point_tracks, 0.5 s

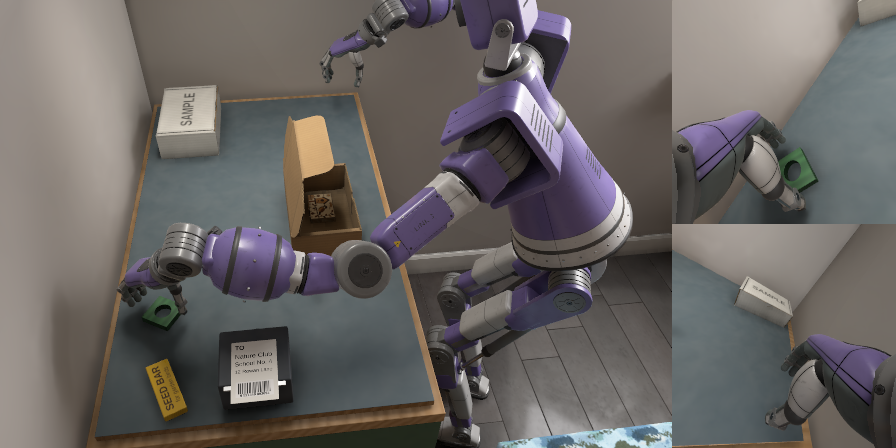R 17 -380 1541, -4 71 70, -97 -21 16, 62, tips 15 8 125, 21 85 125, 4 85 125, -13 85 121. L -333 145 1113, 0 73 69, 91 28 -30, 80, tips 15 1 125, 21 -94 126, 4 -94 126, -13 -94 121. Base. Camera 1796, 0 -72 -69
0: (343.7, 36.2, 1.457)
1: (356.6, 81.4, 1.535)
2: (326.4, 76.1, 1.548)
3: (0.015, 0.008, 0.125)
4: (0.021, 0.085, 0.125)
5: (0.004, 0.085, 0.125)
6: (-0.013, 0.085, 0.121)
10: (146.0, 255.6, 1.030)
11: (181.8, 307.7, 1.098)
12: (138.5, 290.7, 1.127)
13: (0.015, 0.001, 0.125)
14: (0.021, -0.094, 0.126)
15: (0.004, -0.094, 0.126)
16: (-0.013, -0.094, 0.121)
base: (0.000, 0.000, 0.000)

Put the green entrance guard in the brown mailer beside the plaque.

0: (343.7, 36.1, 1.457)
1: (356.6, 81.4, 1.535)
2: (326.4, 76.1, 1.547)
6: (-0.013, 0.085, 0.122)
10: (149.2, 265.2, 1.047)
11: (184.2, 315.9, 1.114)
12: (141.4, 299.0, 1.144)
16: (-0.013, -0.095, 0.121)
